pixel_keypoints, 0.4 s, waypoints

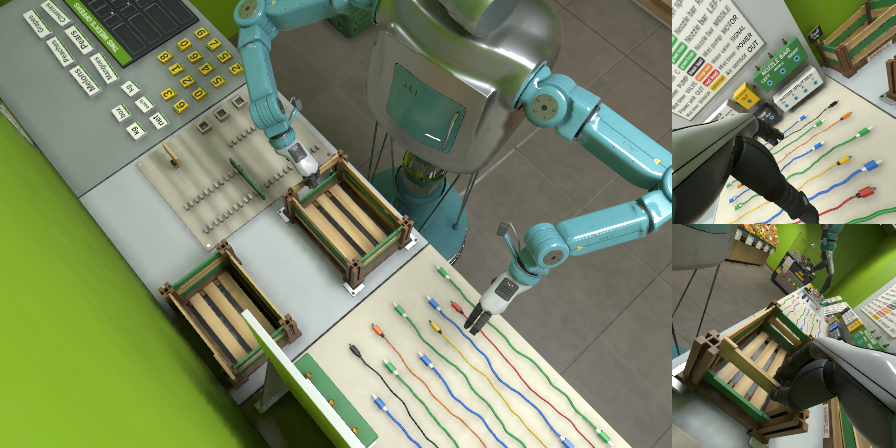R -73 -117 1491, 3 40 91, 65 69 -32, 1, tips 15 39 124, 24 55 125, 7 55 125. L 329 181 1286, 0 38 92, 63 -71 30, 96, tips 15 12 123, 21 -106 124, 4 -106 125. Base. Camera 1476, 0 -38 -92

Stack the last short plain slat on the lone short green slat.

R468396506470430505473435506t501514495i498492497m499492496 L661599499 B499500500
